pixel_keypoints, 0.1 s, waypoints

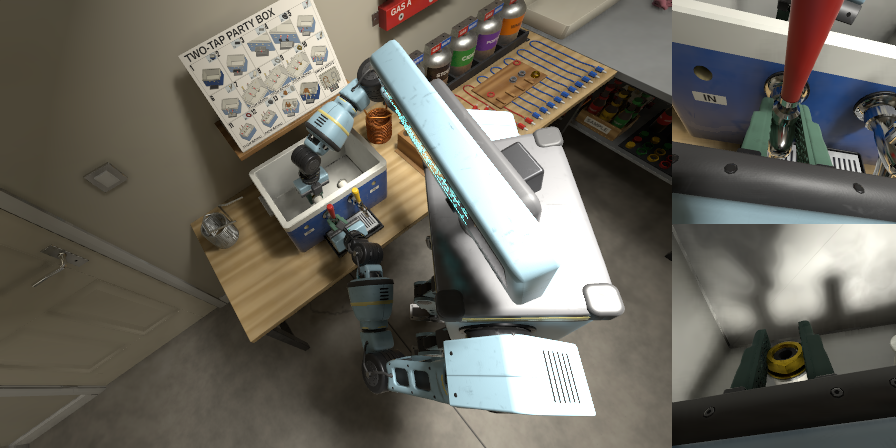R -74 -94 1132, 8 50 86, 84 -51 21, 30. L -6 -12 1055, -46 -48 75, 83 -53 17, 23. Base. Camera 1079, -16 -46 -87

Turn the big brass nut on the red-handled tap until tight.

R471430498476462503481457496 L515520500500491498495495502 B499500500
